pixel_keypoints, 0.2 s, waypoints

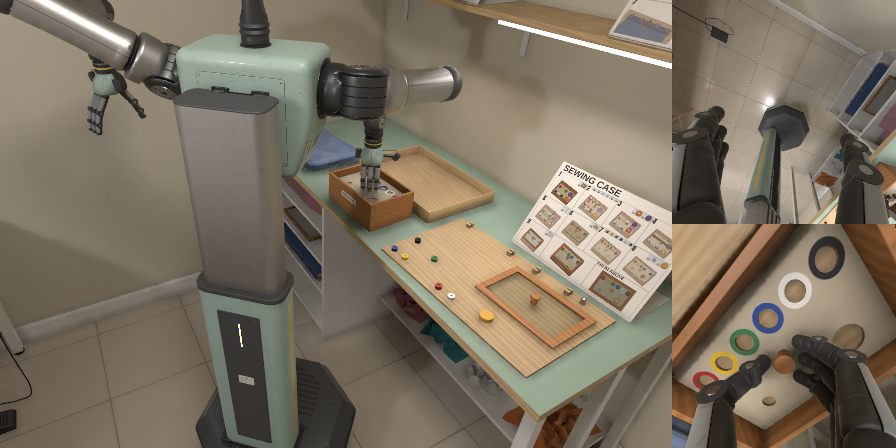R 121 -142 1670, -3 85 53, -14 52 -84, 30, tips 0 -24 144, 23 18 145, 0 24 147, -23 17 145. L -651 -311 1409, -2 82 57, 65 -42 63, 126, tips 0 76 145, 23 -74 147, 0 -74 147, -23 -74 147. Base. Camera 917, 2 -83 -56

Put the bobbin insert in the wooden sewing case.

R535392500533433502532444497t500498501i500505501m500500500r500506501 L273285500 B500500500
